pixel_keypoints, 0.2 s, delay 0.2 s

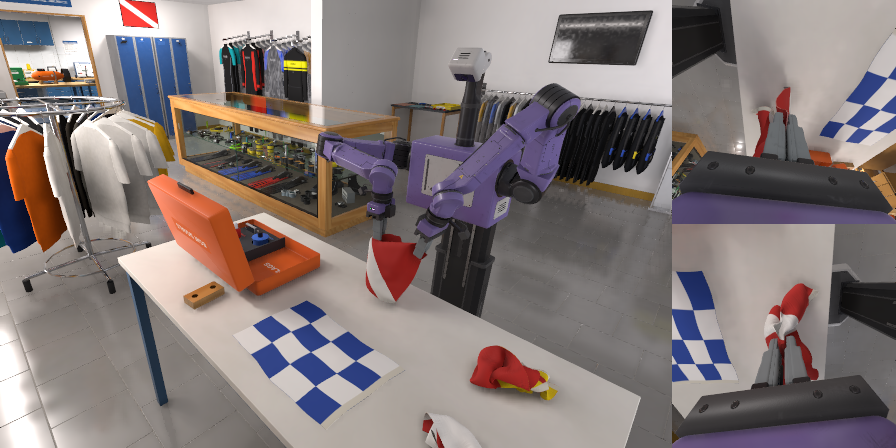R 143 36 1254, -2 91 41, 65 -31 70, 10. L 256 86 1151, -23 78 58, -71 27 -65, 6. Base. Camera 776, 2 -91 -41

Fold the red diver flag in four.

R534493491530545493534541488 L587526492571573492575571487 B500500500
